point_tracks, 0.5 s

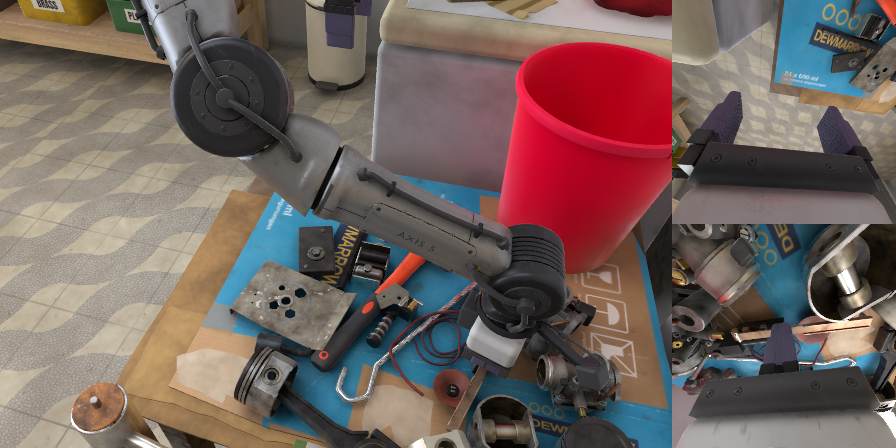R 190 167 646, 0 69 73, -55 61 -57, 0. L 20 -294 757, 0 68 73, -28 70 -66, 94. Base. Camera 639, 0 -68 -73
0: (512.1, 301.9, 0.559)
1: (491.3, 351.4, 0.652)
2: (485.2, 363.7, 0.641)
10: (350.8, -69.9, 0.670)
11: (338.4, 38.9, 0.720)
12: (358.7, 3.9, 0.795)
base: (0.000, 0.000, 0.000)

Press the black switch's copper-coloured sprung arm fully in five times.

0: (518.5, 285.3, 0.537)
1: (502.1, 327.0, 0.642)
2: (483.4, 364.4, 0.607)
10: (350.8, -69.9, 0.670)
11: (338.4, 38.9, 0.720)
12: (358.7, 3.8, 0.795)
